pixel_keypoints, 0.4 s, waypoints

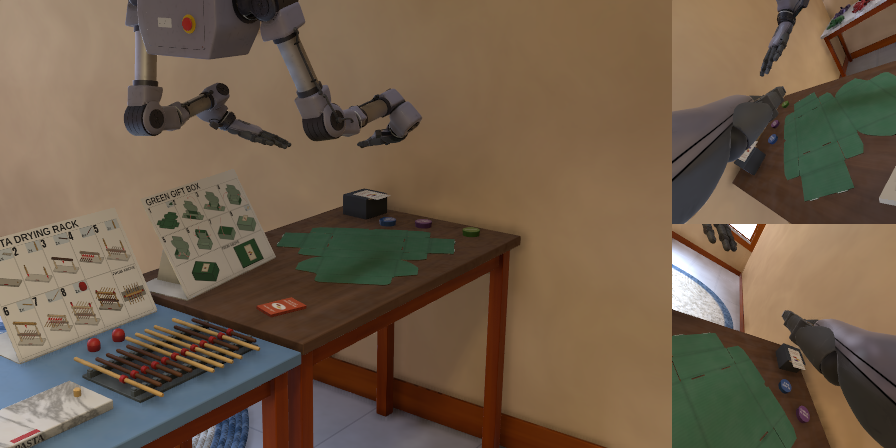R 129 -184 2842, -10 87 49, -39 -48 79, 28, tips 56 104 74, 30 141 100, 5 153 102, -20 145 97, -44 120 88. L -246 -204 2912, 24 93 29, -97 25 1, 28, tips 55 -104 74, 30 -141 100, 5 -153 102, -20 -145 98, -44 -119 89. Base. Camera 1707, 0 -96 -28

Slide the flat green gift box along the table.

R546356500543413501539405499t500500500i500502498r500500500l500501498 L411347500413406500430398500t500500500i500497496m500500500r500501499l499497496 B490439561
